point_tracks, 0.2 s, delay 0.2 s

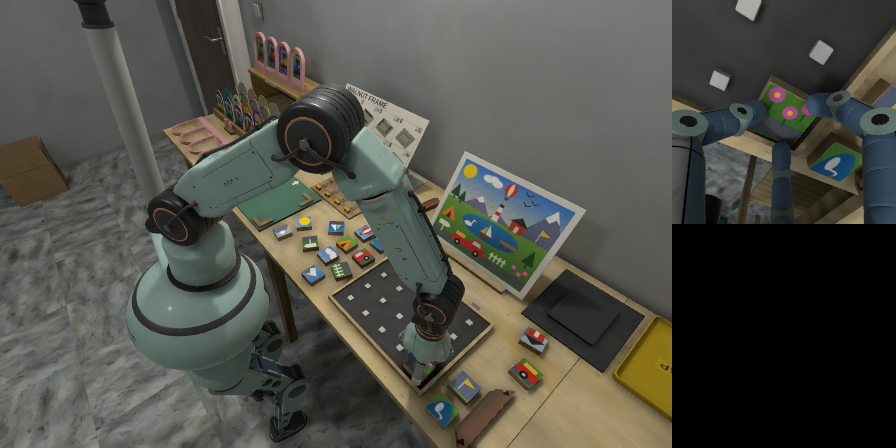R 189 311 779, 4 73 69, 61 52 -59, 42, tips 0 -25 145, 28 13 146, -28 13 146. Base. Camera 805, -4 -73 -69
0: (427.2, 335.0, 0.696)
1: (409.5, 351.9, 0.797)
2: (430.7, 373.2, 0.760)
3: (0.000, -0.025, 0.145)
4: (0.028, 0.013, 0.146)
5: (-0.028, 0.013, 0.146)
base: (0.000, 0.000, 0.000)

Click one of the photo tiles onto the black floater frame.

0: (426.7, 337.7, 0.705)
1: (411.5, 356.4, 0.801)
2: (427.4, 372.5, 0.773)
3: (0.000, -0.023, 0.143)
4: (0.017, 0.009, 0.142)
5: (-0.017, 0.009, 0.143)
